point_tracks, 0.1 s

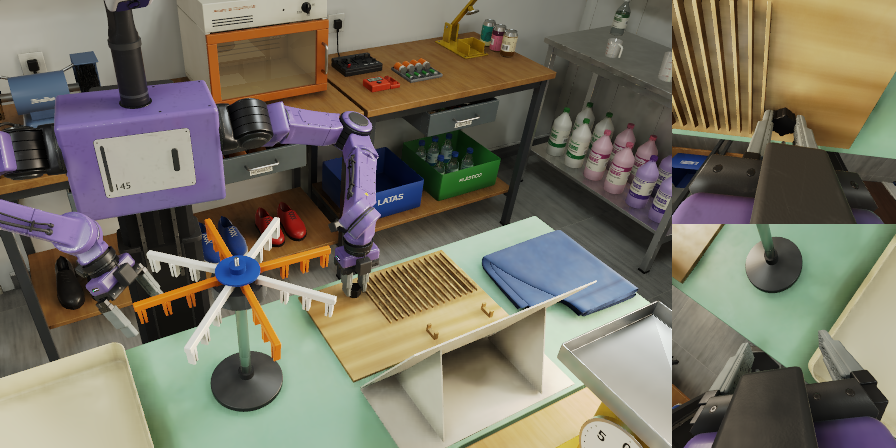R -392 183 1195, 50 78 37, -32 56 -76, 94. L 45 154 1422, -4 80 60, -90 23 -36, 31. Base. Camera 1006, 3 -80 -60
0: (105.9, 268.3, 1.151)
1: (159.0, 294.2, 1.239)
2: (127.4, 332.2, 1.152)
10: (356.4, 248.0, 1.350)
11: (343.9, 288.9, 1.413)
12: (362.7, 283.2, 1.431)
base: (0.000, 0.000, 0.000)

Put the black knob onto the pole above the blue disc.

0: (105.8, 268.3, 1.151)
1: (159.0, 294.2, 1.239)
2: (127.3, 332.1, 1.152)
10: (358.2, 233.7, 1.320)
11: (351.3, 274.5, 1.388)
12: (358.8, 272.3, 1.396)
